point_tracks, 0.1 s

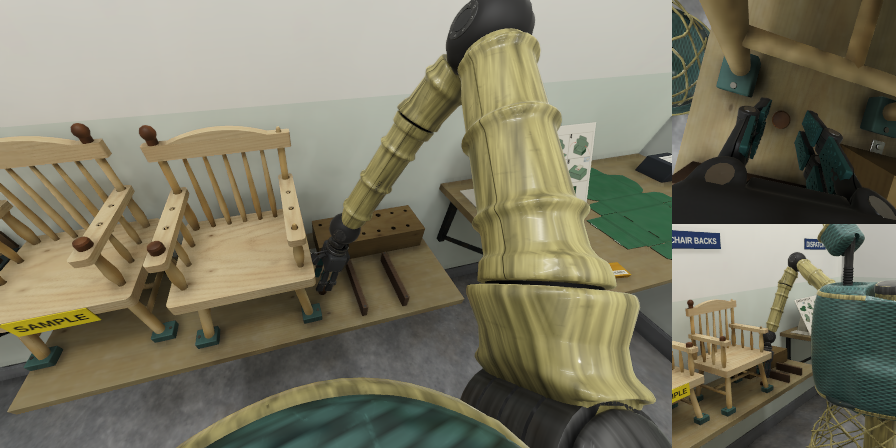R -43 184 848, -29 75 59, -24 -66 71, 44. Base. Head -24 43. Camera 779, 0 -73 -68
0: (332.5, 254.2, 0.777)
1: (324.0, 286.8, 0.825)
2: (320.1, 271.1, 0.871)
base: (0.000, 0.000, 0.000)
head: (-0.415, 0.750)

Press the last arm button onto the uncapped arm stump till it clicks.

0: (331.3, 256.9, 0.783)
1: (323.0, 289.1, 0.832)
2: (319.1, 273.4, 0.877)
head: (-0.413, 0.749)
